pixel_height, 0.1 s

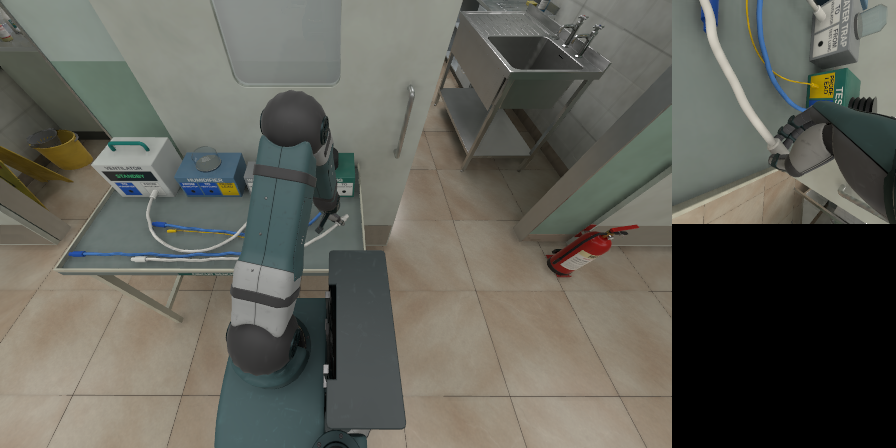R 13 777 570, 55 83 2, -55 35 76, 16, tips 16 32 124, 24 62 126, 7 63 125. Base. Head -90 54. Camera 885, 0 81 58, 100 0 0

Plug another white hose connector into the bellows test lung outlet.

R339216106493484494485t502520493i498488496m499492497 B500500500 E501500
